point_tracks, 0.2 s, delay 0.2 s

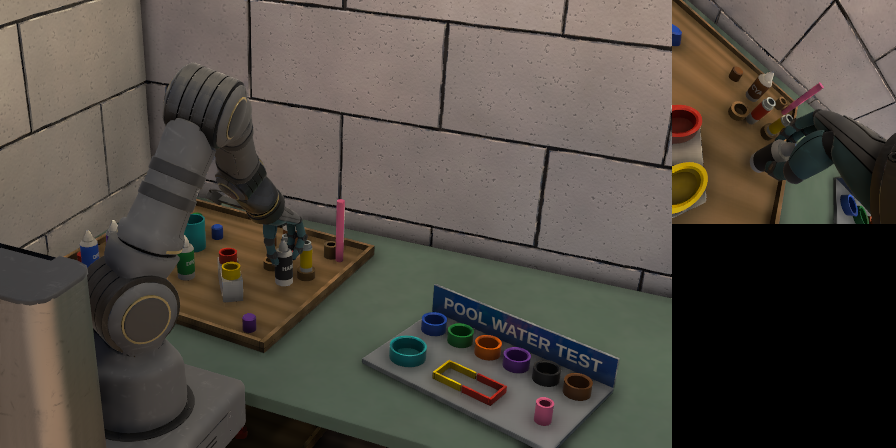R -92 56 1604, -2 90 43, 67 -31 68, 25, tips 13 20 104, 20 58 105, 6 58 104. Base. Camera 1692, 2 -90 -44
0: (282.1, 192.0, 1.553)
1: (273.2, 259.4, 1.589)
2: (291.4, 250.8, 1.620)
3: (0.013, 0.020, 0.104)
4: (0.020, 0.058, 0.105)
5: (0.006, 0.058, 0.104)
base: (0.000, 0.000, 0.000)

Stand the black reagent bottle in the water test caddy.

0: (282.0, 188.0, 1.550)
1: (276.2, 254.2, 1.591)
2: (288.4, 248.5, 1.611)
3: (0.014, 0.029, 0.102)
4: (0.019, 0.053, 0.104)
5: (0.005, 0.054, 0.103)
